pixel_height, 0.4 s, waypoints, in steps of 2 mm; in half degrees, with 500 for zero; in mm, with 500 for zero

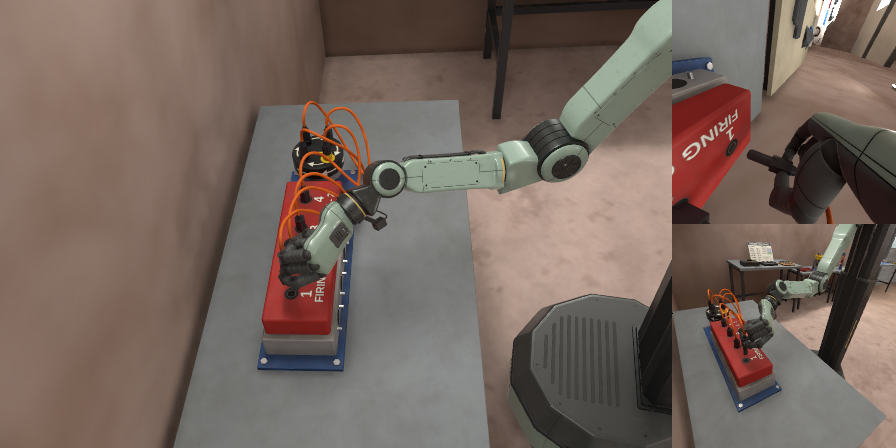R -198 932 769, -91 40 7, -8 -1 -100, 7, tips 23 36 129, 25 71 130, 8 54 76, -14 52 67. Camera 1969, -7 73 68, 100 9 0

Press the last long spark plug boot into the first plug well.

R277265518501499501493t502523486i504476486m500500500r500500500
